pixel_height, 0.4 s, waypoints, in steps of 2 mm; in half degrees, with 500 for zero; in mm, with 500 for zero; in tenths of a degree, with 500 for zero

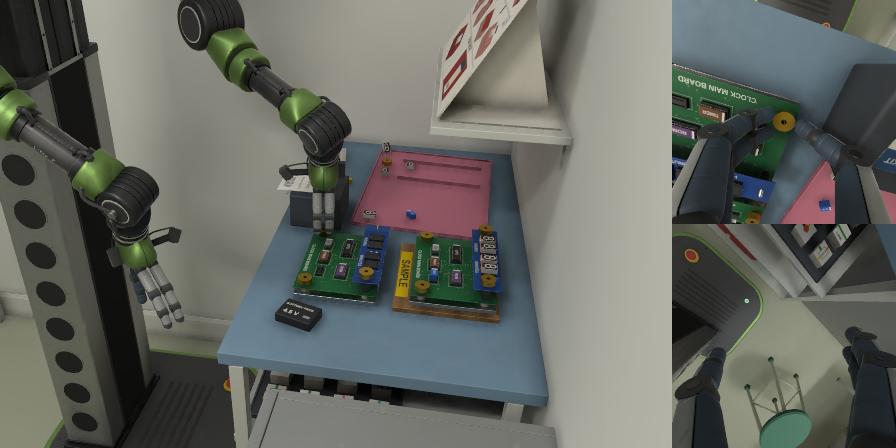R -315 721 917, 23 96 -17, 60 -28 -75, 126, tips 0 -75 146, 12 74 147, -12 74 147. L -16 652 1104, 0 100 -6, -3 6 100, 22, tips 0 21 145, 12 -19 146, -12 -18 146. Base. Camera 1503, 1 51 86, 100 -2 0

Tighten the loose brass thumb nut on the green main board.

R155305391i500500500m500500500 L322226422506583498501t500500500i500500500m500497501 B500501500
